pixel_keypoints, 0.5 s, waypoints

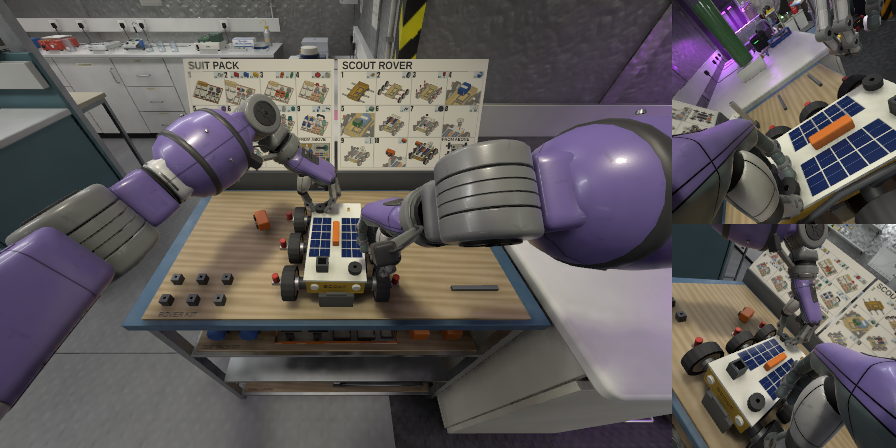R 65 53 393, 0 71 70, -35 -66 67, 39, tips 15 19 124, 23 73 125, 6 74 125, -10 40 66. L -38 -42 566, 0 71 70, -100 3 -3, 16, tips 20 -31 124, 25 -63 125, 5 -61 125, -10 -43 56. Base. Head 0 45. Camera 1324, 0 -71 -70

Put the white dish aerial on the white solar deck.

R550461499t500500500m500500500r500500500 L478389465469463470493462470t497511500i499490500m500488500r500501504 B500500500
